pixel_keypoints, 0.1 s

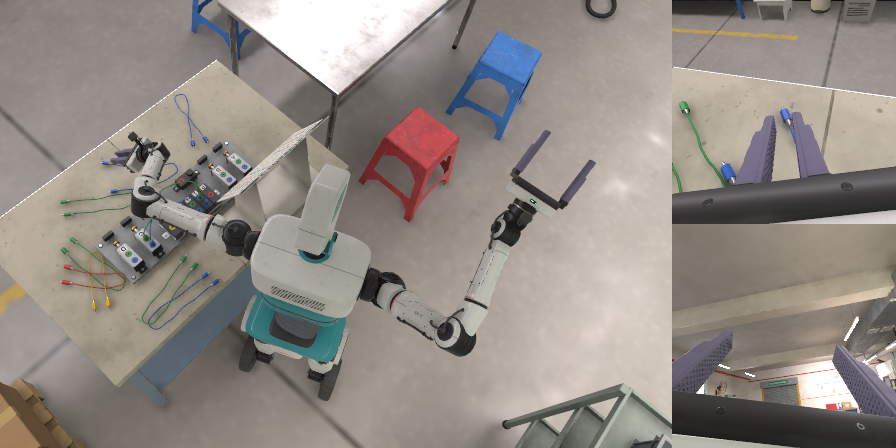R 581 -185 1421, 53 -81 -25, 84 53 11, 128. L -833 -252 2152, -81 0 59, 32 -84 44, 22. Base. Camera 1995, 10 -43 -90

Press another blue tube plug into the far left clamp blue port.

R699447500705365500752412500 L300399505284396505279408505 B500500500
